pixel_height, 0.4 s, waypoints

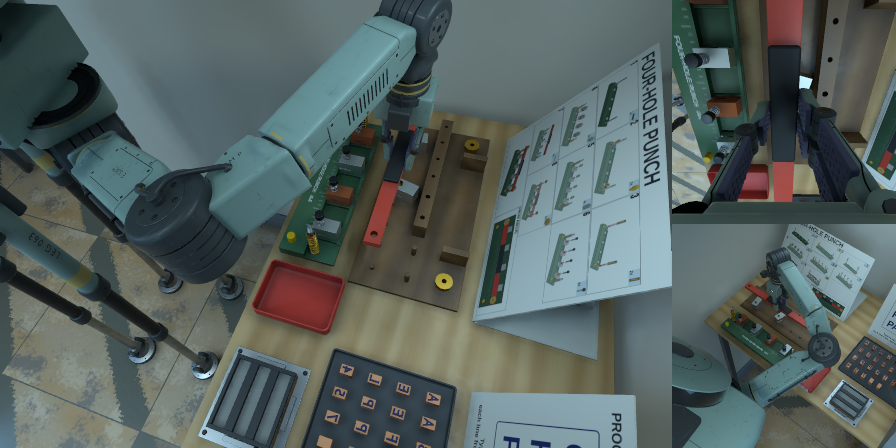R 73 547 476, -1 100 1, 95 1 -31, 26. Base. Camera 687, -6 85 52, 100 7 0

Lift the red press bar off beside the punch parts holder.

R466167135500500499483 B500500500
